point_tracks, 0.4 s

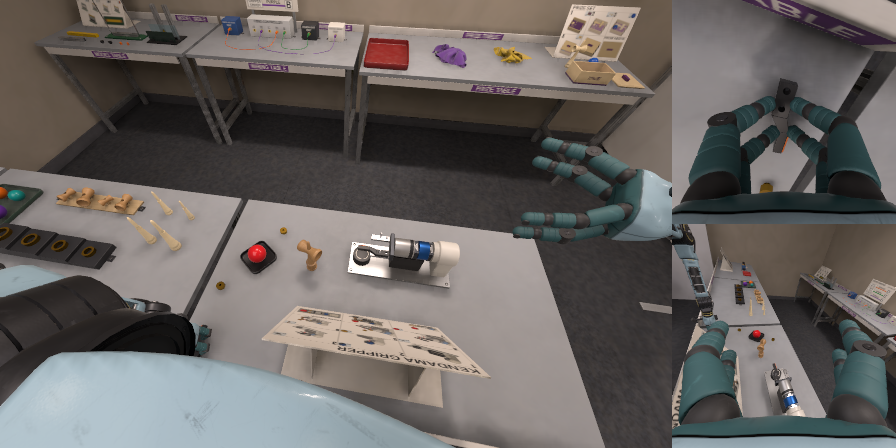R 284 -50 358, -84 -29 46, 47 -82 33, 112, tips 19 -66 131, 19 66 131, -19 66 131, -19 -66 131. L -382 332 704, 0 58 81, -99 9 -7, 13, tips 18 13 130, 19 -16 131, -19 -12 131, -19 11 131. Base. Camera 1609, 0 -59 -81
0: (660.4, 210.2, 0.302)
1: (527.9, 225.9, 0.336)
2: (547.1, 152.9, 0.380)
3: (0.019, -0.066, 0.131)
4: (0.019, 0.066, 0.131)
5: (-0.019, 0.066, 0.131)
6: (-0.019, -0.066, 0.131)
10: (173.8, 333.5, 0.607)
11: (189.9, 344.3, 0.703)
12: (202.1, 342.9, 0.705)
13: (0.018, 0.013, 0.130)
14: (0.019, -0.016, 0.131)
15: (-0.019, -0.012, 0.131)
16: (-0.019, 0.011, 0.131)
base: (0.000, 0.000, 0.000)

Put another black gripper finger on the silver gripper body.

0: (660.2, 210.2, 0.303)
1: (527.9, 225.8, 0.336)
2: (547.1, 152.8, 0.380)
10: (166.2, 329.6, 0.578)
11: (186.4, 341.2, 0.675)
12: (194.2, 340.3, 0.676)
13: (0.018, -0.002, 0.124)
14: (0.019, 0.011, 0.118)
15: (-0.019, 0.010, 0.119)
16: (-0.019, -0.014, 0.117)
